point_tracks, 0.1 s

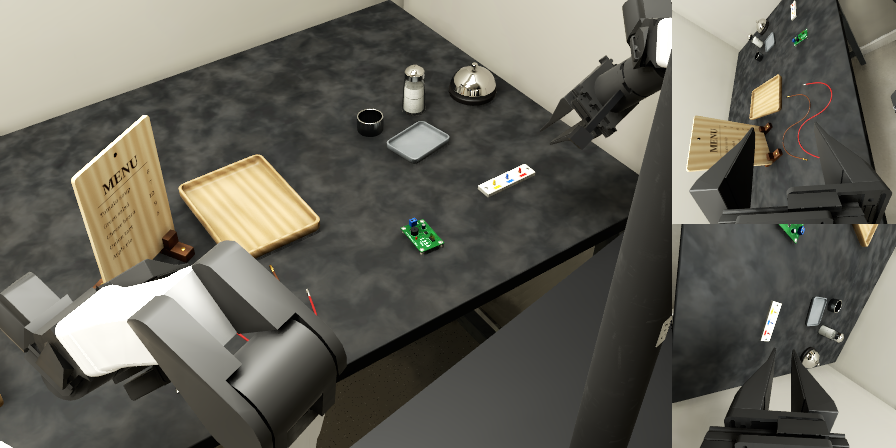R 308 -130 1245, -41 26 87, -61 -79 -5, 20. L -155 85 975, 32 -17 93, 49 87 -1, 75. Camera 903, -4 -73 -68
0: (608.3, 99.3, 1.140)
1: (559.5, 143.1, 1.246)
2: (542.5, 120.7, 1.244)
10: (140.4, 328.8, 0.863)
11: (217.2, 335.8, 0.975)
12: (176.0, 261.4, 0.976)

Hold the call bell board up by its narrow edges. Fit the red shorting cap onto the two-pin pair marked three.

0: (601.1, 100.3, 1.155)
1: (556.8, 136.5, 1.267)
2: (536.9, 118.4, 1.260)
10: (149.7, 309.2, 0.893)
11: (220.2, 327.4, 1.004)
12: (199.7, 247.4, 1.002)
